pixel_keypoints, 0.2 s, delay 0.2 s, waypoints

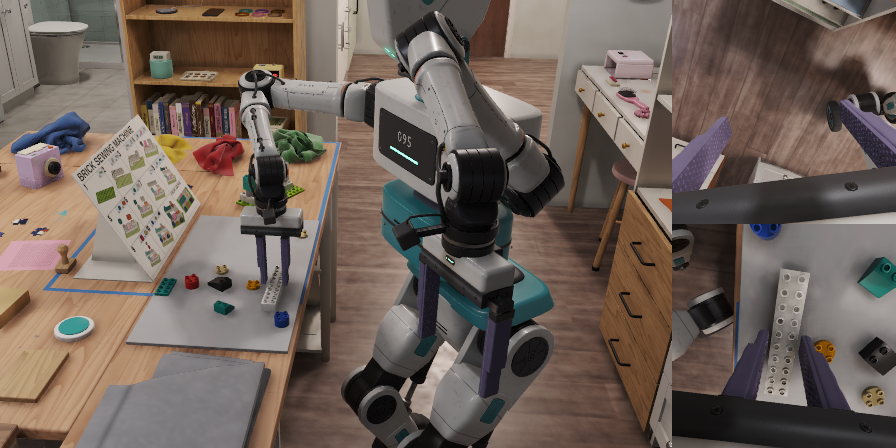R -137 120 1563, 0 89 46, -99 -5 10, 36. L 159 174 927, -1 89 45, -45 -41 79, 128. Base. Camera 861, 1 -89 -45

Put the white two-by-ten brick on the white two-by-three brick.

R437510501443581502434580500 L626579500 B500500500
